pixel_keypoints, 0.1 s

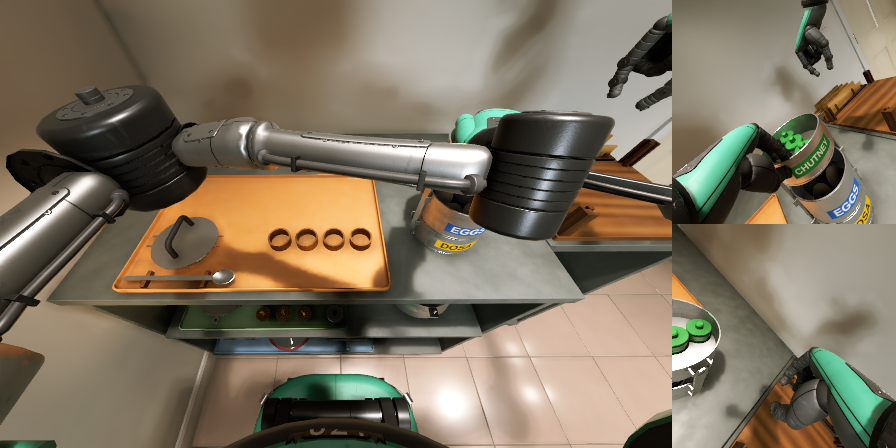R 453 -198 342, 0 62 78, -26 -76 60, 15, tips 15 26 125, 15 68 126, 6 43 74, -10 40 66, -22 39 60. L 215 -78 334, 24 23 94, -34 93 -14, 0, tips 13 -42 124, 24 -51 125, 6 -55 126, -10 -43 56, -22 -42 51. Base. Head 0 42. Camera 1244, 0 -62 -79

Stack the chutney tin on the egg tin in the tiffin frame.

R883137499804311504784299496t500501499i500500500m500500500r500500500l501500500 L673367567633444546636427545t516449459i492527484m497532475r500500500l500500500 B500500500
